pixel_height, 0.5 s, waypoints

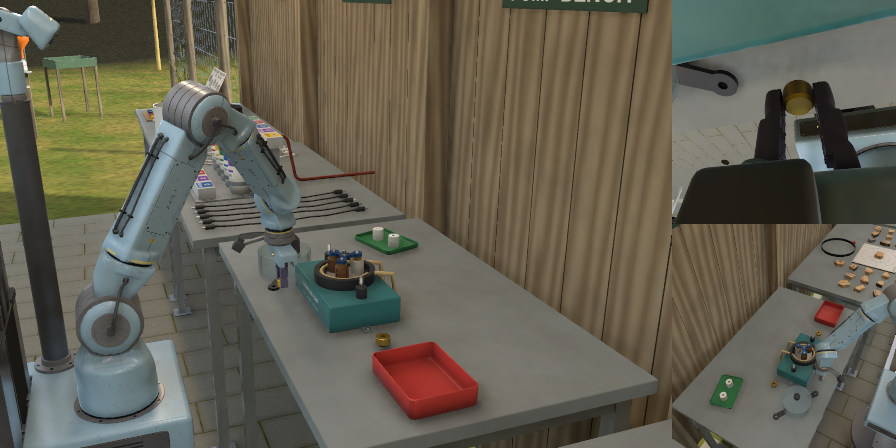R -134 619 1450, 0 100 0, 33 0 -94, 21. Base. Camera 671, 0 32 95, 100 1 0

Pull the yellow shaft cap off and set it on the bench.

R278292013500500500492
